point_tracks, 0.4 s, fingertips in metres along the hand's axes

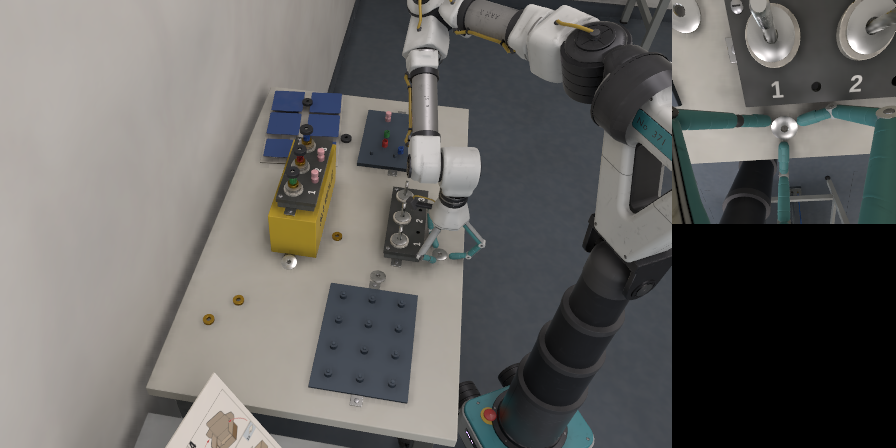R 237 86 1396, -2 68 73, 69 -52 50, 39, tips 0 -25 167, 22 13 167, -22 13 167. Base. Camera 1063, 2 -67 -74
0: (445.5, 225.2, 1.308)
1: (429.7, 267.3, 1.382)
2: (445.2, 253.4, 1.411)
3 thumb: (0.000, -0.025, 0.167)
4 index: (0.022, 0.013, 0.167)
5 middle: (-0.022, 0.013, 0.167)
base: (0.000, 0.000, 0.000)

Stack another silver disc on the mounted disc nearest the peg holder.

0: (445.5, 225.3, 1.309)
1: (431.5, 265.8, 1.386)
2: (443.5, 254.9, 1.409)
3 thumb: (0.000, -0.019, 0.168)
4 index: (0.016, 0.010, 0.167)
5 middle: (-0.016, 0.009, 0.167)
